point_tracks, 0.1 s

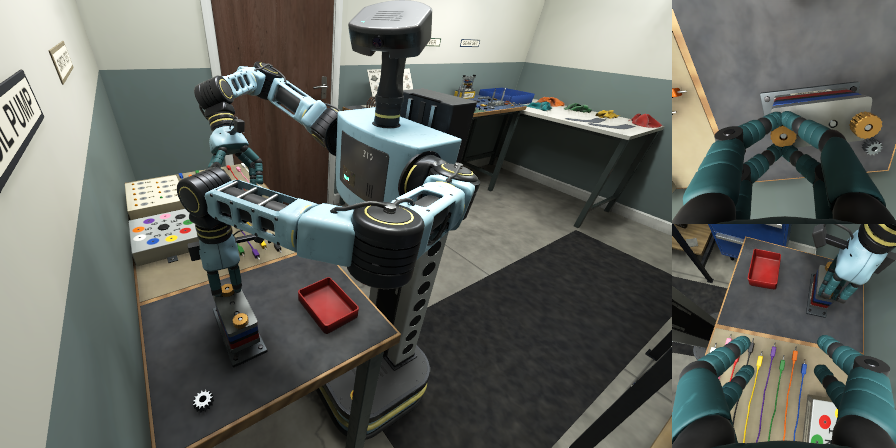R -232 -98 748, 27 96 4, -73 23 -64, 69, tips 19 -43 131, 19 43 131, -19 43 131, -19 -43 131. L -222 132 630, -4 84 54, 41 51 -76, 0, tips 19 3 130, 19 -8 130, -19 -5 130, -19 1 129. Base. Camera 546, 5 -84 -54
0: (225.2, 134.2, 0.744)
1: (255.6, 179.9, 0.777)
2: (221.2, 185.3, 0.720)
3: (0.019, -0.043, 0.131)
4: (0.019, 0.043, 0.131)
5: (-0.019, 0.043, 0.131)
6: (-0.019, -0.043, 0.131)
10: (216.1, 240.0, 0.565)
11: (226.7, 290.9, 0.623)
12: (225.3, 284.4, 0.638)
13: (0.019, 0.003, 0.130)
14: (0.019, -0.008, 0.130)
15: (-0.019, -0.005, 0.130)
16: (-0.019, 0.001, 0.129)
base: (0.000, 0.000, 0.000)

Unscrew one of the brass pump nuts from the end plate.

0: (225.2, 134.1, 0.744)
1: (255.7, 179.9, 0.777)
2: (221.1, 185.2, 0.720)
10: (216.0, 240.0, 0.564)
11: (228.6, 290.1, 0.624)
12: (223.5, 285.0, 0.635)
13: (0.018, -0.012, 0.122)
14: (0.019, 0.015, 0.117)
15: (-0.019, 0.015, 0.117)
16: (-0.019, -0.017, 0.117)
